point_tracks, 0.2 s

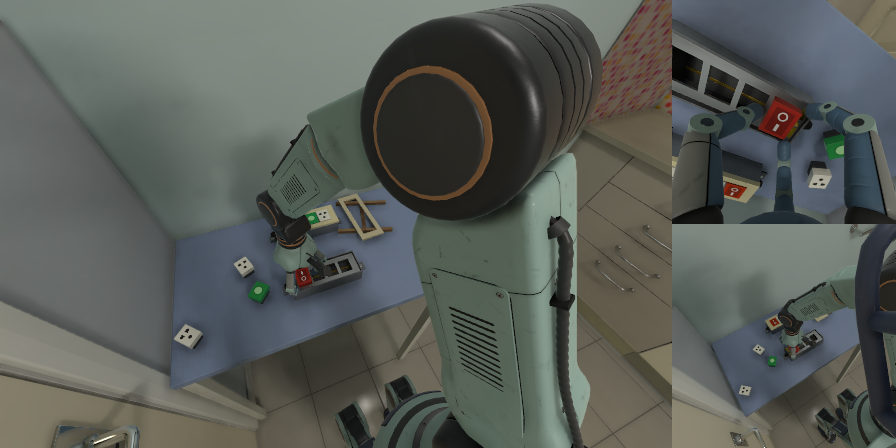R -89 128 650, 1 65 76, -94 26 -22, 54, tips 0 -35 146, 31 18 146, -30 18 146. Base. Camera 630, 0 -66 -76
0: (293.1, 245.9, 0.559)
1: (313.5, 269.8, 0.658)
2: (284.5, 278.7, 0.642)
3: (0.000, -0.035, 0.146)
4: (0.031, 0.018, 0.146)
5: (-0.030, 0.018, 0.146)
base: (0.000, 0.000, 0.000)

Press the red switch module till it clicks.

0: (289.6, 243.1, 0.548)
1: (311.3, 267.6, 0.647)
2: (280.9, 277.0, 0.630)
3: (0.000, -0.036, 0.146)
4: (0.032, 0.018, 0.146)
5: (-0.031, 0.017, 0.146)
